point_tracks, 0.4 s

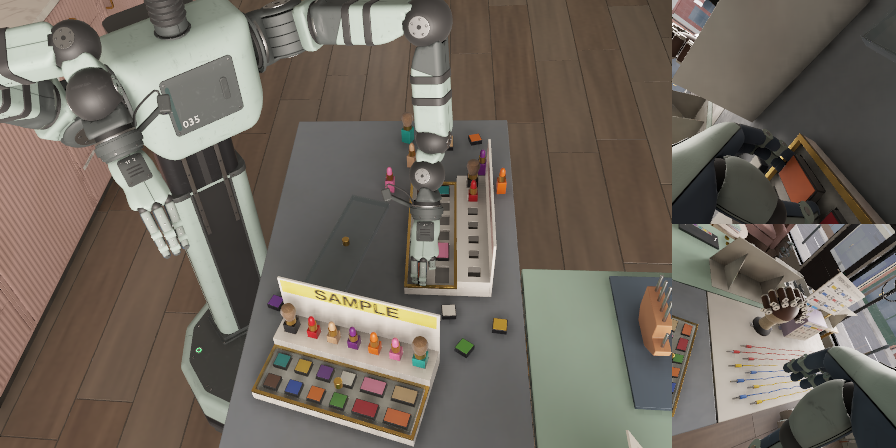R -240 0 960, 10 68 73, 52 58 -62, 81, tips 13 -10 103, 18 89 104, 3 90 105, -11 90 102. L 174 94 1386, 11 69 71, 13 -72 68, 41, tips 12 -12 105, 20 -66 105, 5 -66 106, -8 -36 47. Base. Camera 1120, -10 -68 -72
0: (140.7, 160.0, 0.873)
1: (154.4, 203.0, 0.991)
2: (180.3, 244.2, 0.928)
3: (0.013, -0.010, 0.103)
4: (0.018, 0.089, 0.104)
5: (0.003, 0.090, 0.105)
6: (-0.011, 0.090, 0.102)
10: (418.0, 228.6, 1.300)
11: (419.9, 257.5, 1.406)
12: (418.6, 280.1, 1.365)
13: (0.012, -0.012, 0.105)
14: (0.020, -0.066, 0.105)
15: (0.005, -0.066, 0.106)
16: (-0.008, -0.036, 0.047)
base: (0.000, 0.000, 0.000)

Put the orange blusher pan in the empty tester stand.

0: (140.9, 160.2, 0.872)
1: (154.7, 203.3, 0.991)
2: (180.6, 244.4, 0.928)
10: (418.2, 228.9, 1.300)
11: (420.2, 257.0, 1.408)
12: (418.8, 281.2, 1.364)
13: (0.012, -0.011, 0.105)
14: (0.020, -0.069, 0.105)
15: (0.005, -0.069, 0.105)
16: (-0.008, -0.035, 0.047)
base: (0.000, 0.000, -0.001)
